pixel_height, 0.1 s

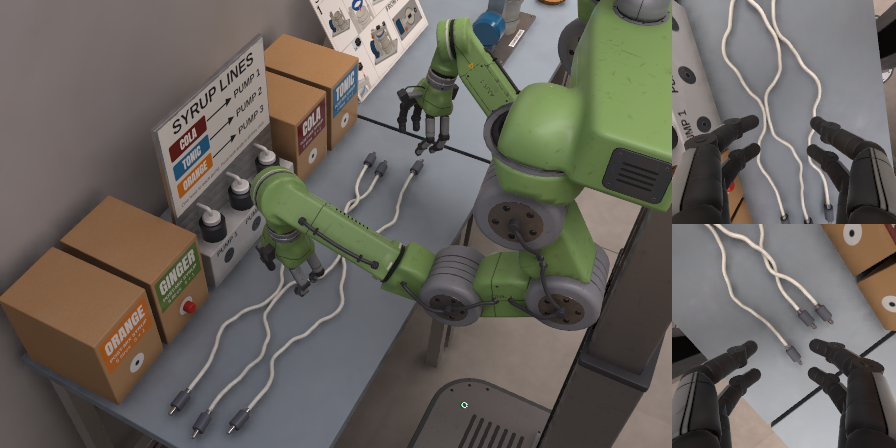R 179 1063 1236, -21 98 -2, -42 -7 91, 57, tips 18 -37 147, 18 36 147, -18 36 147, -18 -36 147. L -82 1063 861, 2 98 19, 71 12 -69, 57, tips 18 37 147, 18 -36 147, -18 -36 147, -18 36 147. Base. Camera 1198, 0 74 68, 100 0 0

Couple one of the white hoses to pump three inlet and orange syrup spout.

R408136132512482501501t500500500i500501500m500501500r500499500 L262282132498493511501t500500500i500499500m500499500r500501500 B500500500
